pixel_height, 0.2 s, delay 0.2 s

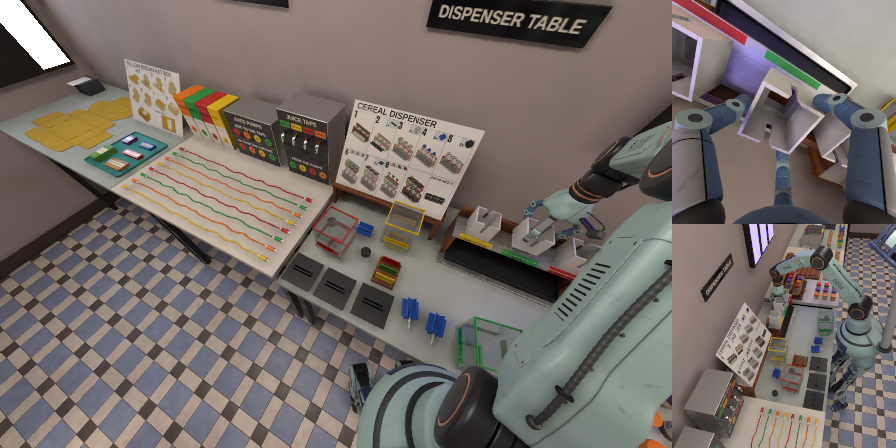R 585 541 367, 0 100 0, -89 0 45, 76, tips 0 -47 146, 40 21 146, -40 21 146. Base. Camera 721, 0 81 58, 100 0 0

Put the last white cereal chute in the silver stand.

R531233161500500500485t500508499i481495496m519495496 B500500500
